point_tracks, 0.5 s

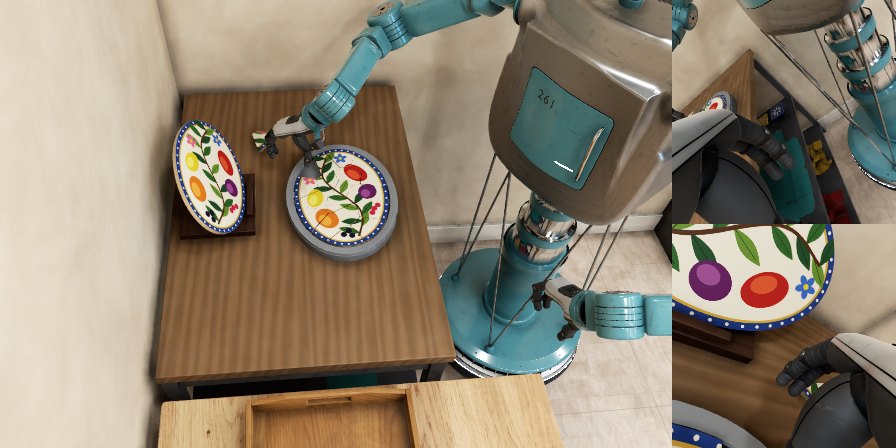R -109 -159 1453, -2 62 78, -91 -32 24, 72, tips 15 3 124, 24 90 126, 7 90 125. L 401 176 1134, -2 62 78, 32 74 -58, 52, tips 15 -13 124, 24 -80 126, 6 -80 126. Base. Camera 1107, 2 -62 -78
0: (287.0, 117.7, 1.359)
1: (306.7, 161.7, 1.442)
2: (272.1, 150.2, 1.464)
3: (0.015, 0.003, 0.124)
4: (0.024, 0.090, 0.126)
5: (0.007, 0.090, 0.125)
10: (572.4, 282.7, 1.040)
11: (562.0, 334.6, 1.112)
12: (541.4, 302.1, 1.155)
13: (0.015, -0.013, 0.124)
14: (0.024, -0.080, 0.126)
15: (0.006, -0.080, 0.126)
base: (0.000, 0.000, 0.000)

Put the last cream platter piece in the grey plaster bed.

0: (262.4, 90.2, 1.418)
1: (280.6, 136.5, 1.496)
2: (252.3, 121.0, 1.529)
5: (0.006, 0.091, 0.125)
10: (572.4, 282.8, 1.039)
11: (562.2, 334.9, 1.112)
12: (541.3, 302.0, 1.154)
15: (0.006, -0.081, 0.126)
